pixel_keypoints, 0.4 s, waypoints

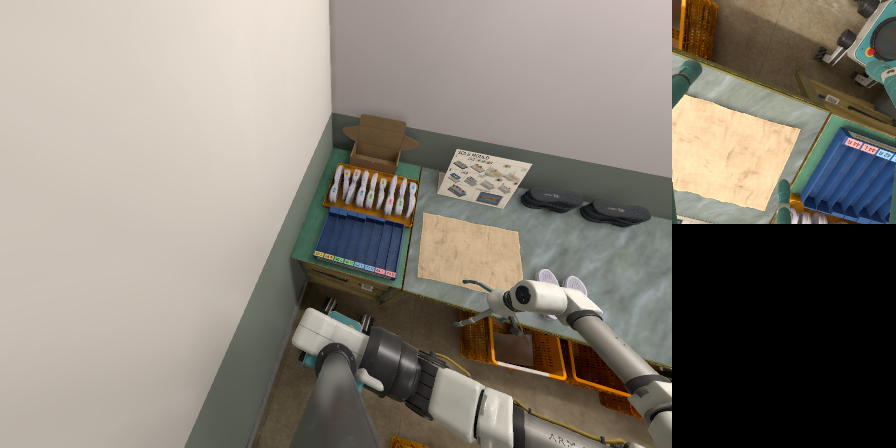R 511 312 829, 0 44 90, -91 -37 18, 175, tips 0 -96 200, 83 48 200, -83 48 200. Base. Camera 1216, -1 -44 -90

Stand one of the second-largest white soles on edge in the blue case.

R661617512666638517614602512 B500500500
